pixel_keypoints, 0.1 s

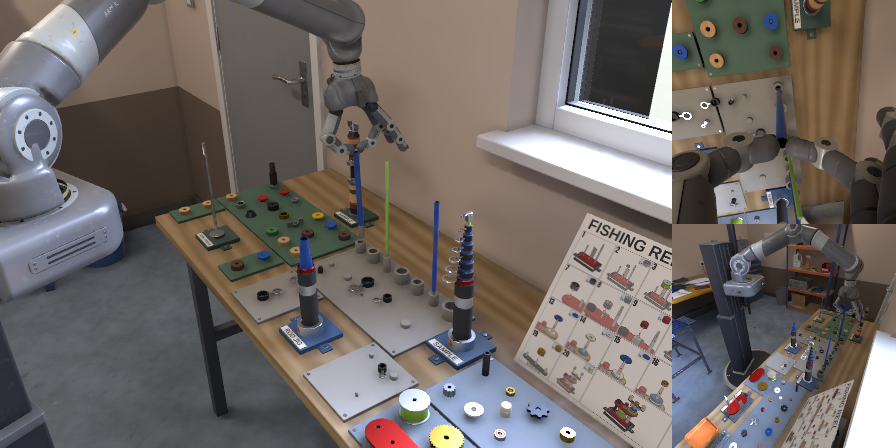R 46 -164 1386, 12 86 49, 92 -28 27, 5, tips 0 -17 158, 30 101 174, 0 12 161, -30 101 174. Base. Camera 763, -4 -89 -46

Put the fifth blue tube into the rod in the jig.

R507297460509379462516376461t500511494i500498501m500482489r500498501 B500500500
